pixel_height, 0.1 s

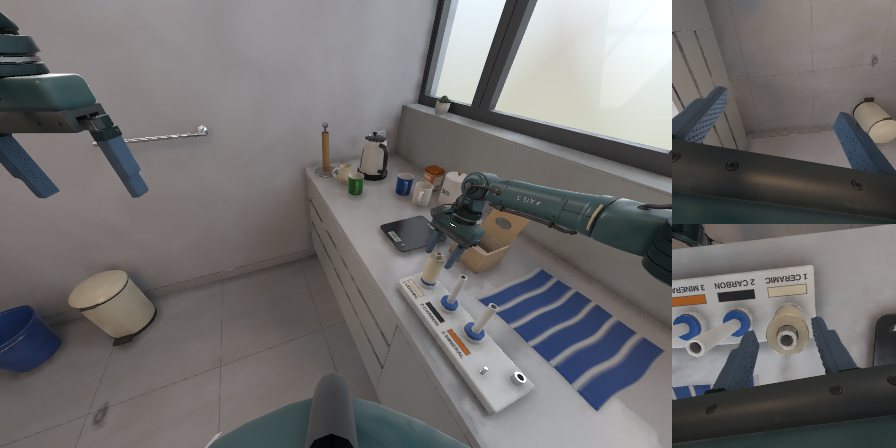R 283 449 428, -22 97 -12, -48 0 88, 55. L -321 142 260, 0 100 0, -100 0 -1, 110. Base. Camera 603, 0 62 79, 100 0 0

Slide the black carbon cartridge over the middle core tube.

R452249186502502495507 L088185461 B500500500
